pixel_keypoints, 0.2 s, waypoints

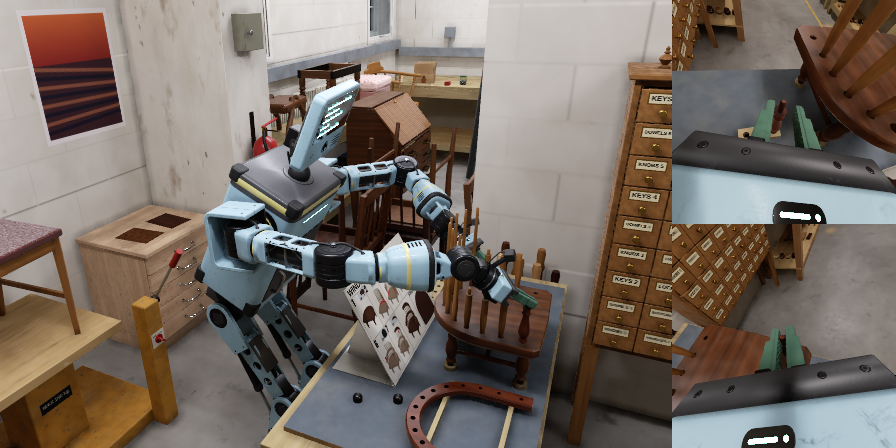R 483 193 1321, 86 47 19, -1 38 -92, 8. L 494 144 1742, 60 71 -37, -72 28 -63, 26. Base. Camera 1755, -2 -92 -39

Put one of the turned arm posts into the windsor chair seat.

R653582500691612498693617503 L629531496650574496657567496 B500500500
